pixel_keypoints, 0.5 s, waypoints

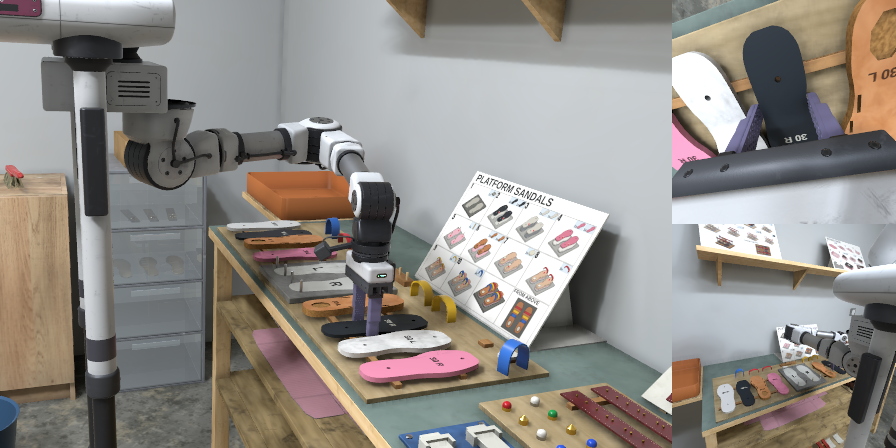R 52 177 1259, -5 97 24, -34 -24 91, 56. Base. Camera 508, 6 -97 -25

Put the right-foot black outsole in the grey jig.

R531530500534635504521617496 B499500500
